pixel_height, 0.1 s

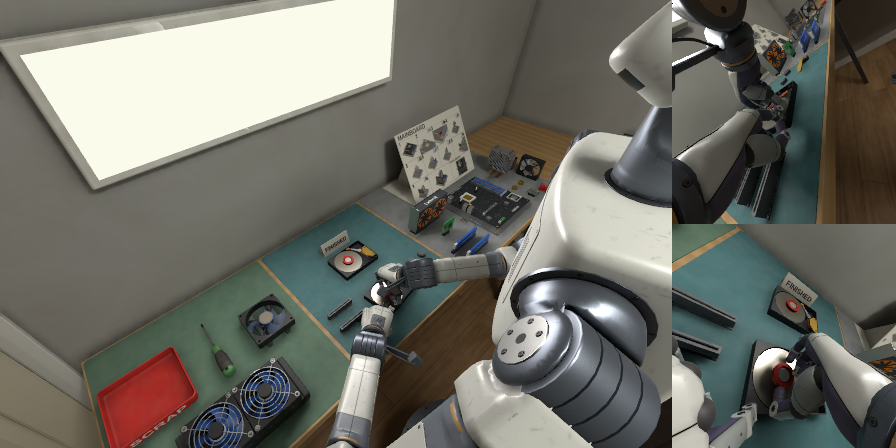R 120 820 600, 0 100 1, -47 -1 88, 26, tips 16 18 107, 16 74 108, 6 44 72, -10 41 63, -21 38 57. L 90 826 481, 0 96 28, -33 27 -91, 0, tips 33 -78 95, 29 -110 122, 5 -41 64, -10 -38 59, -22 -37 55. Base. Camera 837, -3 66 75, 100 4 0

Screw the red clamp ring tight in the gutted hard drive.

R385292017499436501499t500500500i500500500m500499501r500500502l500500500 L379330005497500501500t500499500i500508502m500501501r500500500l500500500 B500500500
